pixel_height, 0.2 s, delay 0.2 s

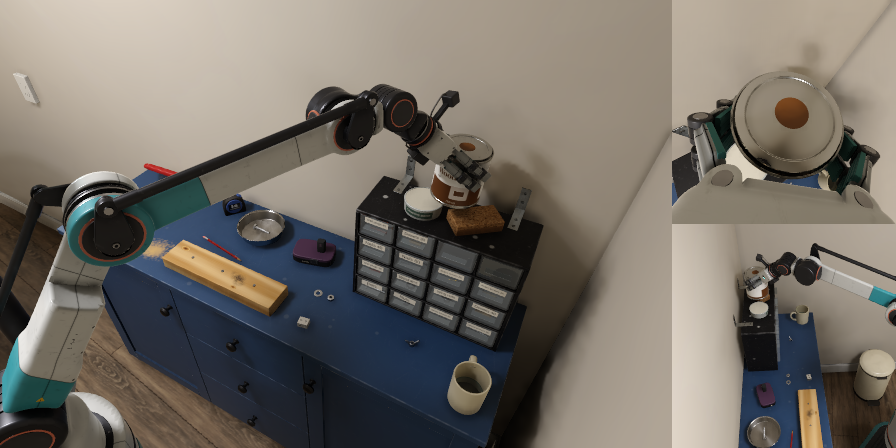R 271 531 792, 70 66 28, 34 3 -94, 105. Camera 974, 0 66 75, 100 0 0

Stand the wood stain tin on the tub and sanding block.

R463164443500500500486
